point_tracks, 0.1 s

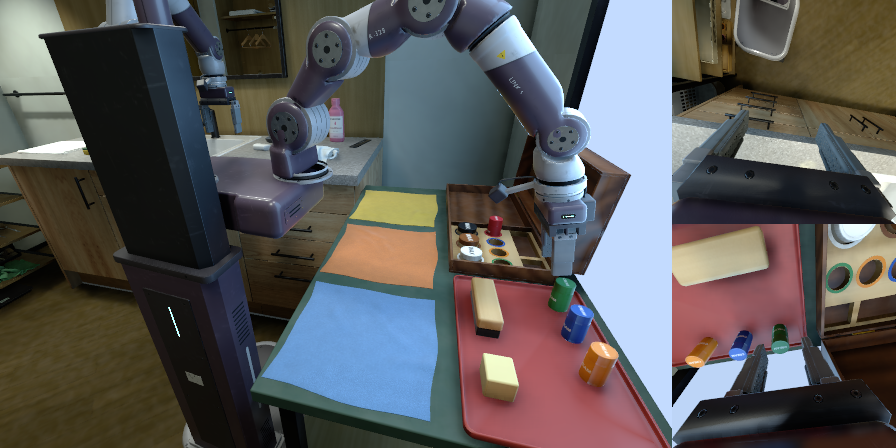R 390 62 566, 24 89 40, 27 -45 85, 48. L -361 -306 1023, 3 89 45, -96 -9 26, 94. Base. Camera 431, -4 -89 -45
0: (557.5, 195.7, 0.518)
1: (561.3, 268.9, 0.537)
2: (549.2, 247.9, 0.595)
10: (215.1, 87.0, 0.970)
11: (207.3, 127.3, 1.038)
12: (238.3, 127.9, 1.009)
base: (0.000, 0.000, 0.000)

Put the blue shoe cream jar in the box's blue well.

0: (578.8, 209.5, 0.473)
1: (581.0, 289.3, 0.492)
2: (565.7, 264.6, 0.550)
10: (215.1, 87.0, 0.969)
11: (207.3, 127.3, 1.038)
12: (238.3, 127.9, 1.008)
